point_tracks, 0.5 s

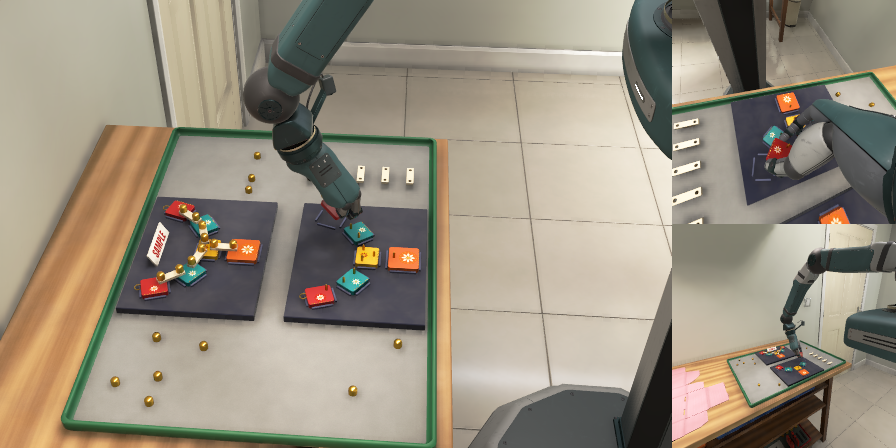R 6 -35 1350, 5 30 95, 62 74 -27, 21, tips 16 21 125, 15 70 126, 7 45 63. Base. Camera 945, -1 -75 -66
0: (335.0, 172.2, 1.236)
1: (330.7, 190.5, 1.355)
2: (347.2, 210.1, 1.344)
3: (0.016, 0.021, 0.125)
4: (0.015, 0.070, 0.126)
5: (0.007, 0.045, 0.063)
base: (0.000, 0.000, 0.000)

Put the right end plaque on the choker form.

0: (325.5, 163.0, 1.299)
1: (325.9, 202.8, 1.406)
2: (340.1, 209.0, 1.398)
3: (0.016, 0.031, 0.123)
4: (0.016, 0.060, 0.124)
